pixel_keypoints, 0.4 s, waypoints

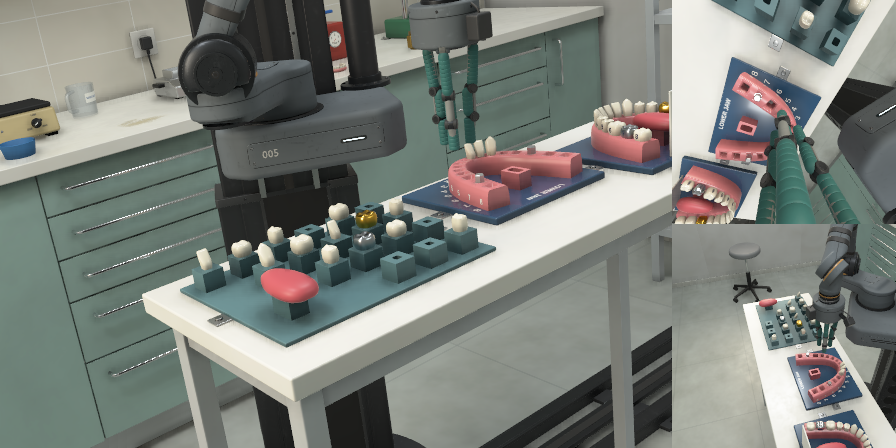R 179 -130 1294, 14 94 32, -96 21 -18, 28. Base. Camera 390, -14 -94 -32

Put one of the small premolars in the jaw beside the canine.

R545304415567425427543439410 B500500500
